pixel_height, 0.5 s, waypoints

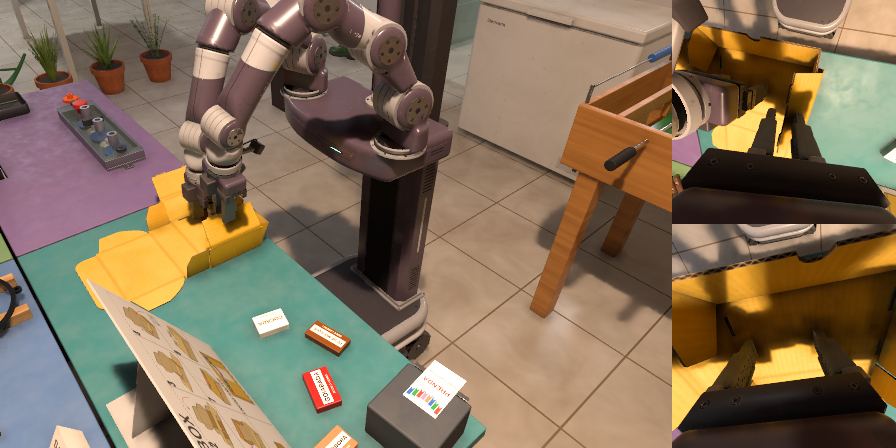R -295 750 971, -5 100 -4, 64 0 -77, 80. L -226 651 882, -13 98 17, 62 22 -75, 24. Base. Camera 765, 1 61 79, 100 -2 0

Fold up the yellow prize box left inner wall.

R206224005500500501501 L222203132498500499499 B500500500
